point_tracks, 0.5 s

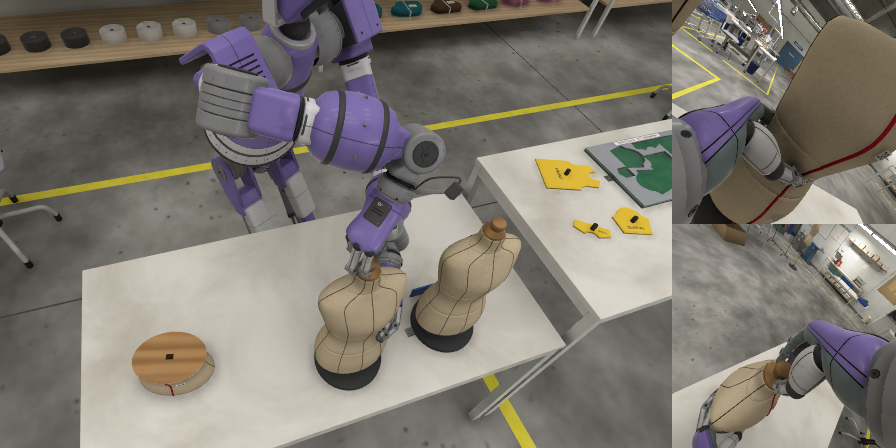R 59 71 773, -7 63 77, -64 57 -52, 24, tips 14 26 124, 24 64 125, 6 65 125, -10 43 55. L 62 206 967, -75 62 -24, -65 -62 44, 87, tips 15 -1 125, 21 -104 124, 4 -102 126, -13 -104 122. Base. Camera 1788, 7 -63 -78
0: (378.2, 220.0, 0.680)
1: (375.2, 255.3, 0.784)
2: (360.5, 270.3, 0.762)
3: (0.014, 0.026, 0.124)
4: (0.024, 0.064, 0.125)
5: (0.006, 0.065, 0.125)
6: (-0.010, 0.043, 0.055)
10: (401.2, 280.4, 0.995)
11: (346.8, 298.6, 0.991)
12: (379.4, 333.0, 0.943)
13: (0.015, -0.001, 0.125)
14: (0.021, -0.104, 0.124)
15: (0.004, -0.102, 0.126)
16: (-0.013, -0.104, 0.122)
base: (0.000, 0.000, 0.000)

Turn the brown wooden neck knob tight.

0: (378.7, 220.9, 0.679)
1: (366.1, 251.5, 0.788)
2: (370.6, 275.8, 0.756)
3: (0.014, 0.023, 0.124)
4: (0.024, 0.068, 0.125)
5: (0.006, 0.070, 0.125)
6: (-0.010, 0.042, 0.056)
10: (401.2, 280.6, 0.995)
11: (349.0, 301.1, 0.987)
12: (377.2, 330.8, 0.946)
13: (0.016, -0.036, 0.123)
14: (0.021, -0.095, 0.127)
15: (0.003, -0.090, 0.126)
16: (-0.013, -0.097, 0.124)
